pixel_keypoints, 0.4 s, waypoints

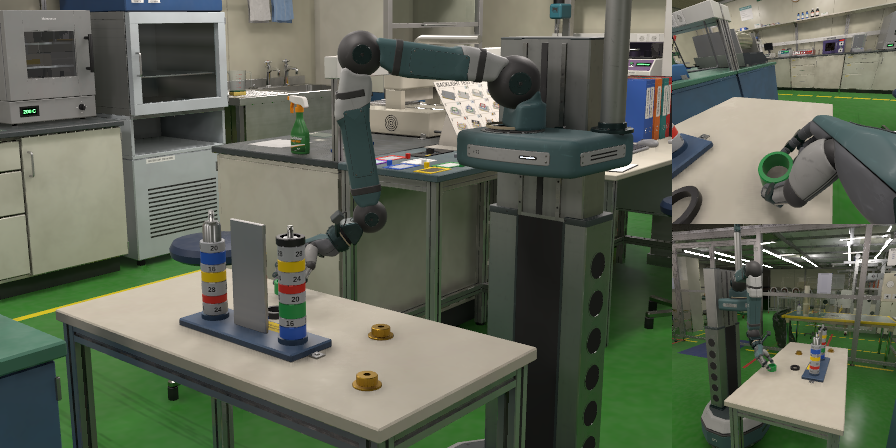R -109 128 2008, -44 81 -37, -76 -13 63, 29, tips 15 15 124, 15 74 125, 7 44 72. Base. Camera 593, -1 -98 -22

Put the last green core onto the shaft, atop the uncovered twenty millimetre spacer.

R462475479444543479432540474t501511499i501490499m500500496 B500500500
